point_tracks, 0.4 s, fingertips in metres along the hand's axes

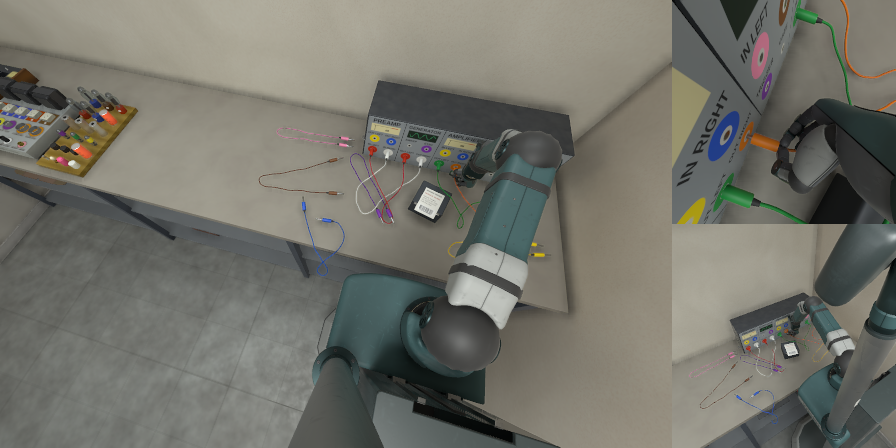R 479 -191 1038, -38 -20 90, 73 54 42, 0, tips 16 37 106, 19 53 107, 6 44 66. Base. Camera 1756, 0 -41 -91
0: (477.5, 177.7, 0.930)
1: (450.2, 175.2, 1.034)
2: (452.8, 178.2, 1.043)
3 thumb: (0.016, 0.037, 0.106)
4 index: (0.019, 0.053, 0.107)
5 middle: (0.006, 0.044, 0.066)
base: (0.000, 0.000, 0.000)

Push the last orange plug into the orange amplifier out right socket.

0: (477.7, 173.0, 0.937)
1: (450.6, 170.9, 1.041)
2: (453.2, 173.9, 1.050)
3 thumb: (0.019, 0.050, 0.099)
4 index: (0.022, 0.041, 0.100)
5 middle: (0.006, 0.045, 0.063)
